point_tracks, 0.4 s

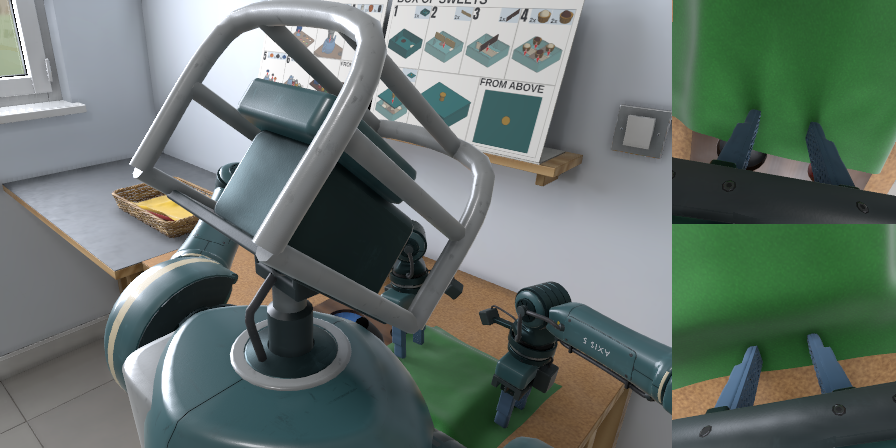R 286 303 858, -7 89 46, 70 -28 66, 47. L 138 224 983, 6 94 34, -68 29 -67, 47. Base. Camera 631, 1 -92 -40
0: (527.6, 351.5, 0.803)
1: (500.0, 419.3, 0.836)
2: (519.6, 398.2, 0.880)
10: (407.8, 285.2, 0.942)
11: (397.8, 350.9, 0.960)
12: (418.9, 335.2, 1.005)
base: (0.000, 0.000, 0.000)

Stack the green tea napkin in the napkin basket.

0: (527.3, 353.9, 0.805)
1: (500.1, 421.1, 0.839)
2: (519.1, 400.7, 0.881)
10: (407.3, 286.7, 0.943)
11: (397.9, 352.2, 0.962)
12: (418.5, 336.7, 1.006)
